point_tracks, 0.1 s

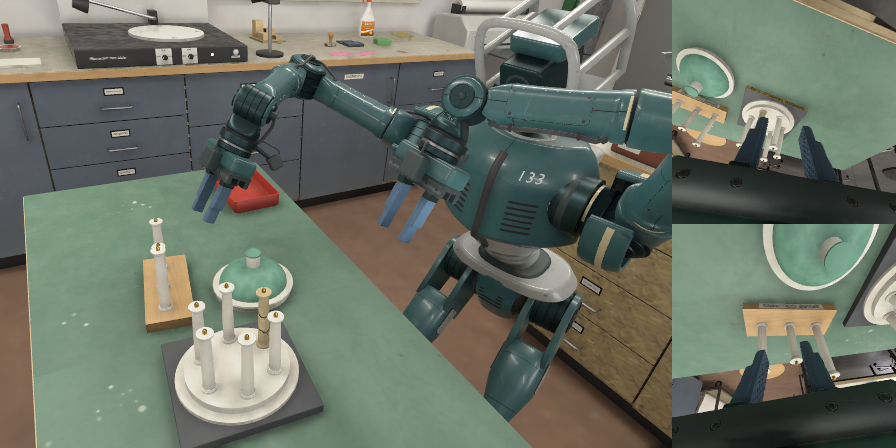R -239 -25 871, -46 87 17, 61 45 -65, 38. L 92 4 729, -45 86 25, 57 49 -66, 38. Base. Camera 595, 8 -85 -51
0: (231.7, 150.3, 0.851)
1: (197.1, 202.8, 0.890)
2: (210.9, 216.5, 0.852)
10: (435.0, 155.4, 0.699)
11: (407.8, 235.2, 0.710)
12: (383.2, 216.4, 0.748)
base: (0.000, 0.000, 0.000)

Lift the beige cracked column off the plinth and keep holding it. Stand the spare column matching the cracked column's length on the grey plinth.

0: (209.7, 145.8, 0.852)
1: (175.6, 197.6, 0.892)
2: (187.3, 211.4, 0.853)
10: (410.1, 176.4, 0.707)
11: (374.0, 251.7, 0.706)
12: (352.9, 231.6, 0.746)
